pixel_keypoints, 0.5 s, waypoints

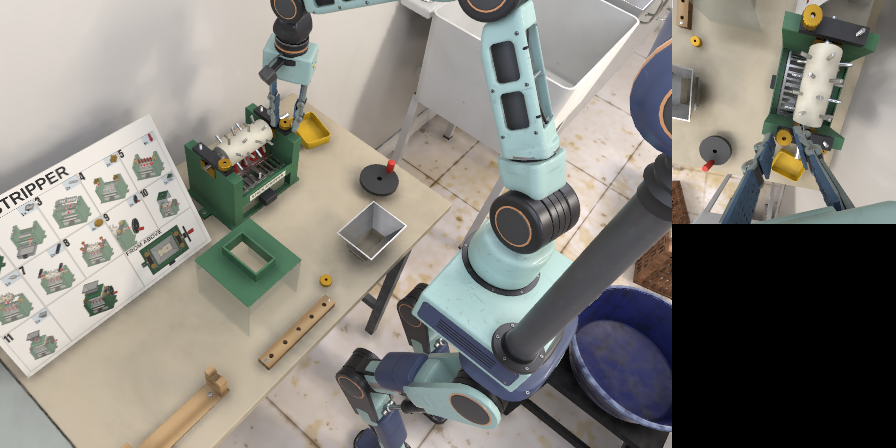R -108 -227 1158, -13 59 80, -97 -26 3, 33. Base. Camera 1749, 13 -59 -80

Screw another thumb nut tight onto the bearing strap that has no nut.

R453273500457339506442344494 B500500500
